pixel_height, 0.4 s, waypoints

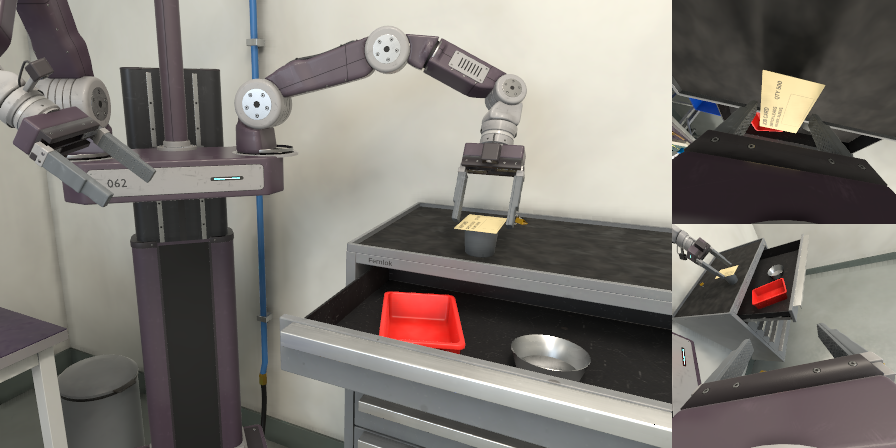R -317 129 745, 79 61 -6, -16 12 -98, 110. L 281 224 924, -23 87 -44, 89 0 -46, 89. Camera 403, 0 25 97, 100 0 0

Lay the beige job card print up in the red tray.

R125182274500500500500 L482217180500500499494
